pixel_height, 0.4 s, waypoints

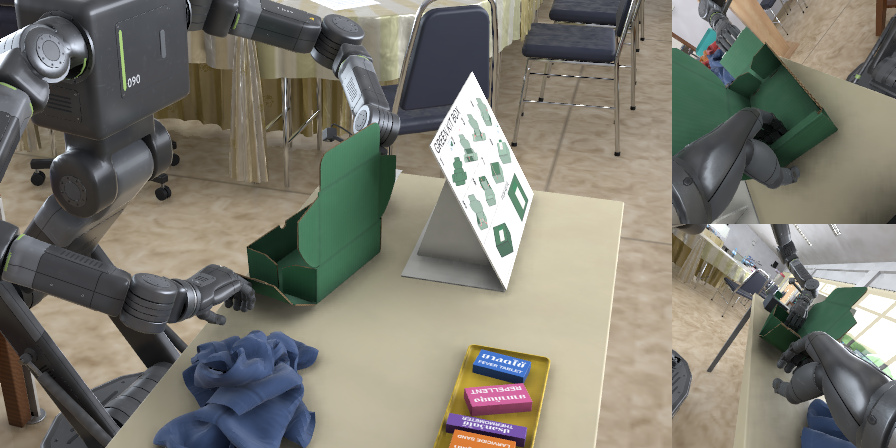R -184 834 1314, 26 87 41, 46 -49 74, 16, tips 15 32 124, 21 63 125, 4 64 125, -13 64 121, -28 66 109. L 25 848 1598, 10 99 2, 56 -7 83, 54, tips 15 -13 124, 20 -84 125, 4 -80 125, -13 -81 122, -28 -83 109. Base. Camera 869, 0 46 89, 100 0 0

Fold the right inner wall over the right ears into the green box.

R238286060502500499513t500493501i500506500m500507500r500506500l500506500 L348240012501500499505t500500500i501491501m500500500r500500500l500500500 B500500500
